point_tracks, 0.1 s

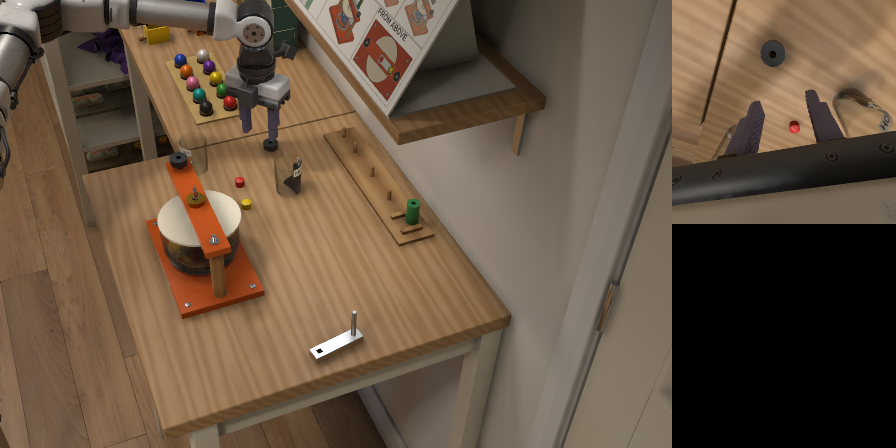R -144 -179 1613, -2 75 67, 90 31 -32, 46. Base. Camera 1028, 2 -74 -67
0: (256.2, 74.1, 1.533)
1: (244.0, 123.9, 1.623)
2: (274.3, 133.3, 1.602)
base: (0.000, 0.000, 0.000)

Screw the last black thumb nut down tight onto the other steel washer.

0: (263.4, 77.5, 1.571)
1: (249.9, 127.8, 1.657)
2: (282.6, 132.8, 1.646)
